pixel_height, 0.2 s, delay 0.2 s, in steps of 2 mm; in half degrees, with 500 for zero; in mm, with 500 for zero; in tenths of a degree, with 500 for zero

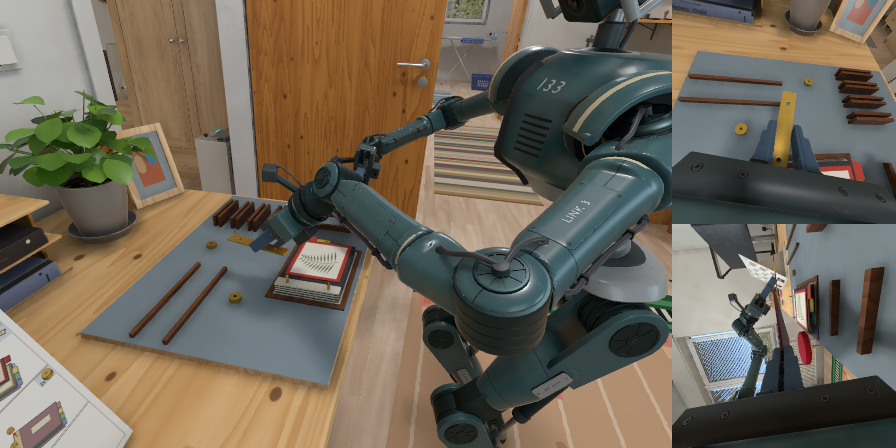R 59 370 871, -24 11 -96, -9 99 13, 3. L -128 379 613, -66 69 29, 40 0 92, 21. Base. Camera 1255, 1 48 88, 100 -3 0

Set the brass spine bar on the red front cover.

R355192442502532501497 L278258435500490500479
